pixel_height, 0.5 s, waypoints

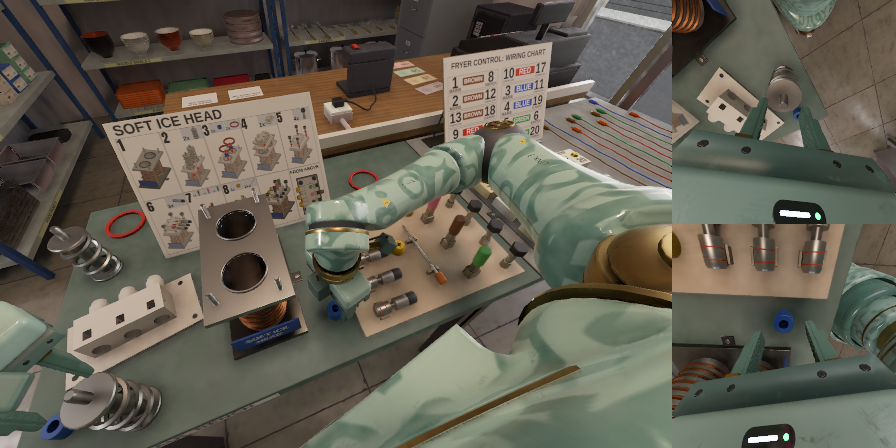R 1 455 201, 0 100 0, 60 0 -80, 57. L -319 347 42, 0 100 0, -41 0 -91, 44. Base. Camera 515, 0 76 65, 100 0 0

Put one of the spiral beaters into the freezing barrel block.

R335298060 L074396139501499500500 B500500500
